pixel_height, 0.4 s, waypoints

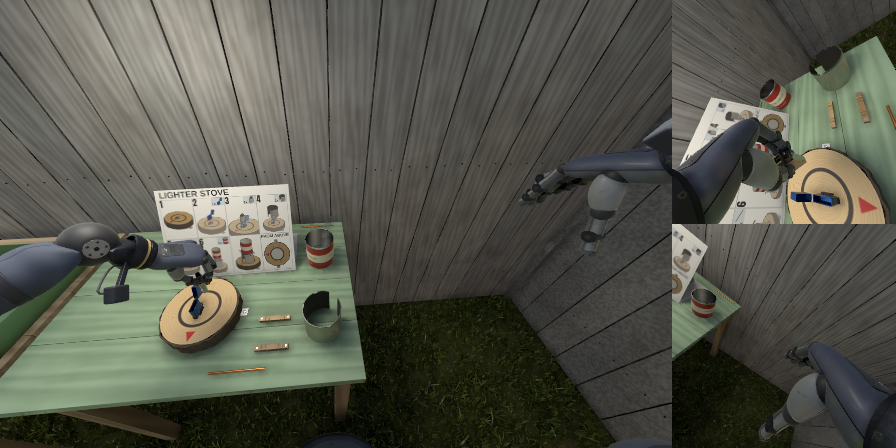R 347 229 273, 0 100 0, -9 0 100, 96, tips 15 -12 123, 21 106 124, 4 106 125, -13 107 122, -28 104 102. L -333 466 328, -9 99 11, -83 -1 -56, 6, tips 15 -35 124, 24 -56 125, 7 -56 126, -10 -42 56, -22 -42 51. Base. Camera 649, 0 65 76, 100 0 0

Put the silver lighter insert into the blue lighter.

R553219421 L182285172500549499494t501488496i499506498m499507497r500500500l500500500 B500500500
